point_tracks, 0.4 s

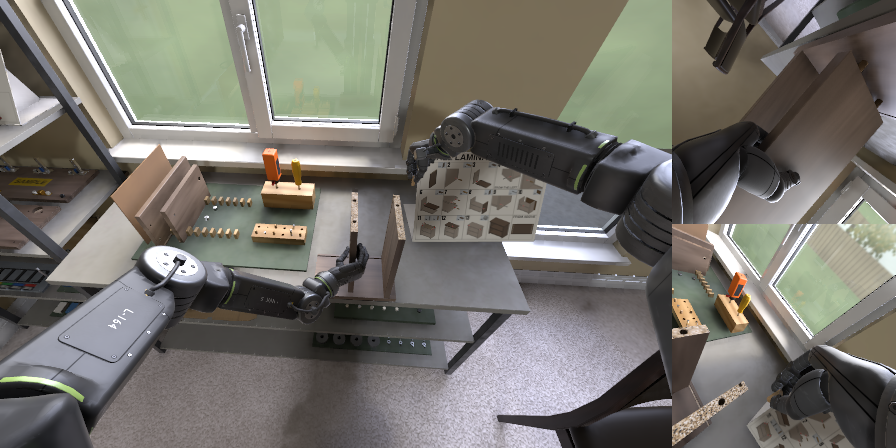R 189 -115 681, 0 68 73, -27 -71 65, 2, tips 13 31 105, 20 46 106, 6 45 105, -8 34 54, -18 33 48. L 44 70 754, 13 -76 64, -98 -18 -1, 9, tips 16 -28 103, 18 -50 106, 4 -49 106, -10 -53 101, -25 -52 93. Base. Head 4 47. Camera 1509, 0 -68 -73
0: (425.7, 128.8, 0.592)
1: (416.3, 177.9, 0.673)
2: (412.0, 172.3, 0.688)
3: (0.013, 0.031, 0.105)
4: (0.020, 0.046, 0.106)
5: (0.006, 0.045, 0.105)
6: (-0.008, 0.034, 0.054)
7: (-0.018, 0.033, 0.048)
10: (347.0, 290.5, 0.677)
11: (346.4, 248.3, 0.753)
12: (357.0, 250.2, 0.754)
13: (0.016, -0.028, 0.103)
14: (0.018, -0.050, 0.106)
15: (0.004, -0.049, 0.106)
16: (-0.010, -0.053, 0.101)
17: (-0.025, -0.052, 0.093)
base: (0.000, 0.000, 0.000)
head: (0.070, 0.820)

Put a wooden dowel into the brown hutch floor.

0: (425.8, 128.9, 0.592)
1: (416.2, 177.7, 0.674)
2: (412.2, 172.5, 0.687)
3: (0.013, 0.032, 0.104)
4: (0.020, 0.045, 0.105)
6: (-0.008, 0.034, 0.053)
7: (-0.018, 0.034, 0.048)
10: (347.2, 291.2, 0.679)
11: (348.2, 249.3, 0.755)
12: (355.6, 250.6, 0.755)
13: (0.017, -0.042, 0.097)
14: (0.017, -0.041, 0.102)
15: (0.004, -0.044, 0.104)
16: (-0.010, -0.054, 0.102)
17: (-0.025, -0.053, 0.093)
